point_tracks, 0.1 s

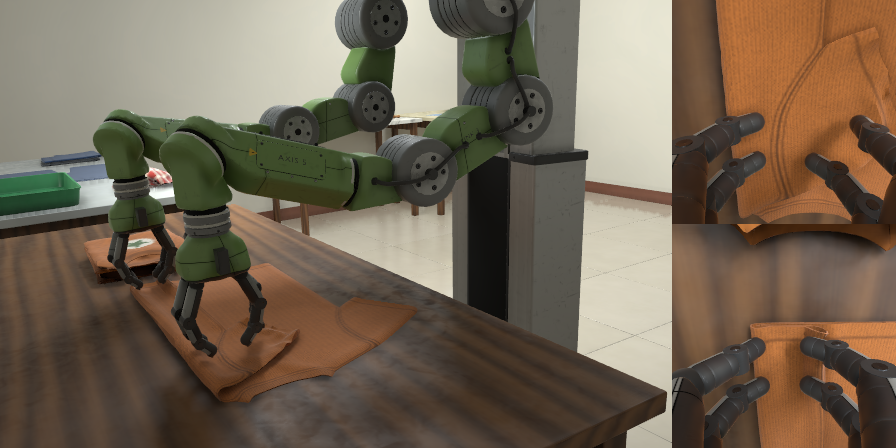R -341 95 1118, 9 96 26, 86 -20 46, 27, tips 18 -22 147, 18 21 146, -18 21 146, -18 -21 146. L -155 154 844, 7 96 25, 86 -19 47, 68, tips 18 60 147, 18 -24 146, -18 -23 147, -18 26 146. Base. Camera 1156, -5 -97 -24
0: (134.9, 211.1, 1.087)
1: (133.4, 278.4, 1.107)
2: (159.2, 272.2, 1.129)
3: (0.018, -0.022, 0.147)
4: (0.018, 0.021, 0.146)
5: (-0.018, 0.021, 0.146)
6: (-0.018, -0.021, 0.146)
10: (210.5, 251.9, 0.814)
11: (251.4, 327.1, 0.864)
12: (190.3, 344.8, 0.823)
13: (0.018, 0.060, 0.147)
14: (0.018, -0.024, 0.146)
15: (-0.018, -0.023, 0.147)
16: (-0.018, 0.026, 0.146)
base: (0.000, 0.000, 0.000)

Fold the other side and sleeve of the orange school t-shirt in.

0: (135.5, 204.1, 1.085)
1: (132.6, 272.0, 1.104)
2: (161.2, 265.2, 1.128)
3: (0.018, -0.024, 0.147)
4: (0.018, 0.024, 0.146)
5: (-0.018, 0.024, 0.146)
6: (-0.018, -0.024, 0.146)
10: (211.6, 242.6, 0.812)
11: (247.7, 319.9, 0.859)
12: (196.5, 334.3, 0.825)
13: (0.018, 0.043, 0.147)
15: (-0.018, -0.024, 0.147)
16: (-0.018, 0.024, 0.146)
